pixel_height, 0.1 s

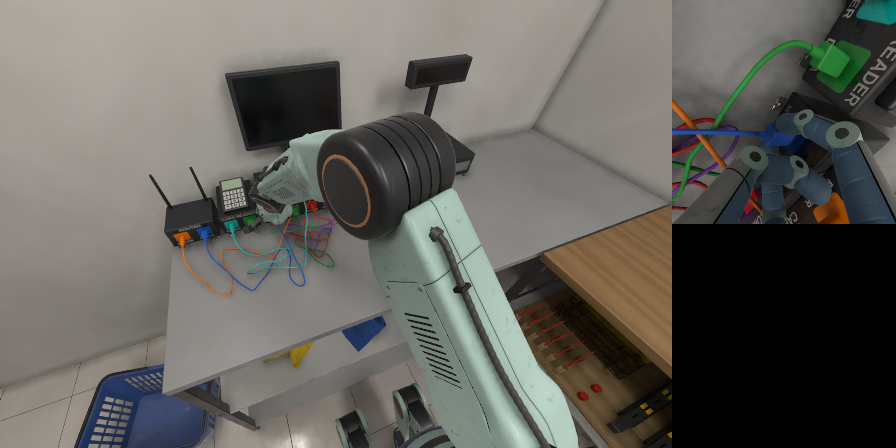R -182 561 560, -18 83 52, -28 -55 78, 24, tips 0 28 102, 15 -8 141, -13 -8 141. Base. Head -21 47. Camera 603, 0 73 68, 100 0 0

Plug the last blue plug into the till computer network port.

R276214039500500500485t500500500i475505490m523505490 B500500500
